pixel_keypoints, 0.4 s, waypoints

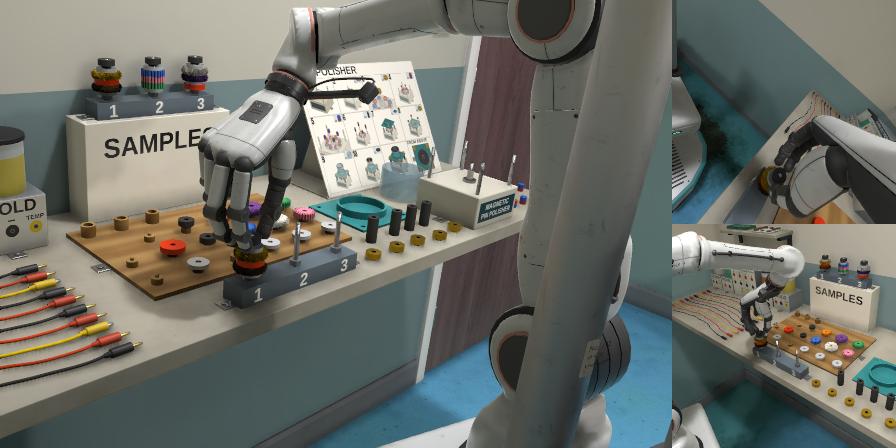R -119 10 953, -11 92 37, -57 25 -78, 30, tips 21 41 177, 34 92 178, 9 92 178, -14 57 94, -30 56 84. Base. Camera 463, 10 -93 -36

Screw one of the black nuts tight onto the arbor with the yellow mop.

R419387501420501505409520493t500500500i500500500m500500500r500500500l500500500 B500500500
